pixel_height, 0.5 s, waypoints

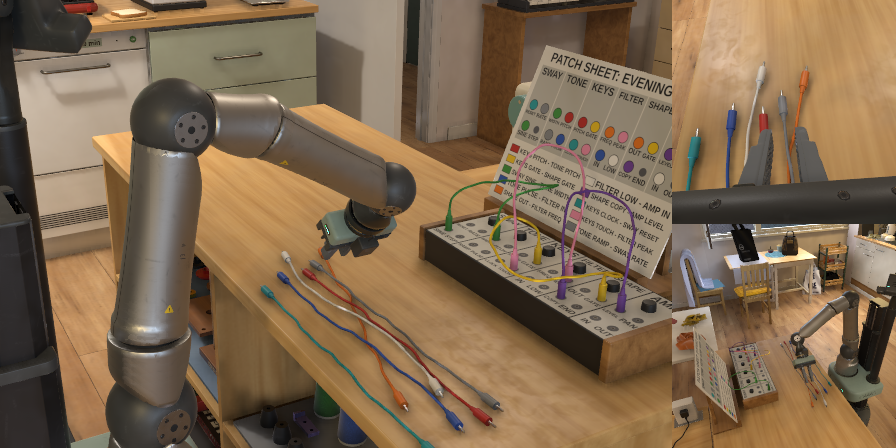R -1 614 1353, -35 71 62, 87 0 49, 21. Base. Camera 677, 0 39 92, 100 0 0

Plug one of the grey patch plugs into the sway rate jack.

R332252054500499500500 B500500500
